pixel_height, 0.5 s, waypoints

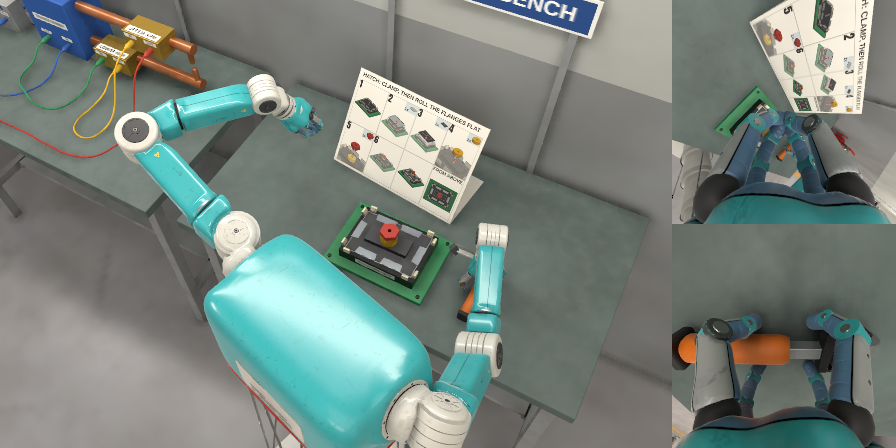R 324 1505 835, 1 100 -4, 97 0 24, 69, tips 0 -39 123, 40 0 123, 0 43 122, -40 0 123. L -100 1192 1126, 49 82 29, 22 -44 87, 0, tips 0 5 124, 6 0 123, 0 -5 122, -5 0 124. Base. Camera 1522, -3 82 57, 100 4 0

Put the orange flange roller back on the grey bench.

R481281032501500500497t500500500i499500500m500497501r501500500 L315126330t500494492i488500488m500510489r514500485
